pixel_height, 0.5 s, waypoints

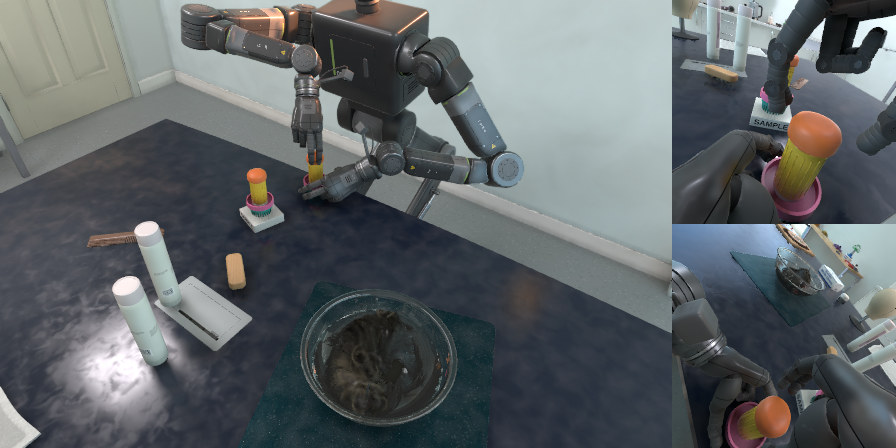R -51 637 1027, 0 100 -1, 5 0 -100, 62, tips 14 9 124, 25 85 125, 6 87 125, -10 40 59, -22 40 54. L -51 745 1025, -62 61 49, 64 3 77, 75, tips 14 -2 124, 24 -94 126, 7 -89 125, -10 -42 59, -22 -40 53. Base. Camera 765, 0 65 76, 100 -1 0

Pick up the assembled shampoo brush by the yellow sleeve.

R289131175479489508501t501499500i499500500m500499500r500500505l501499505 L316182032495509497521t501511500i499490499m500486500r500502507l500502506 B500500500
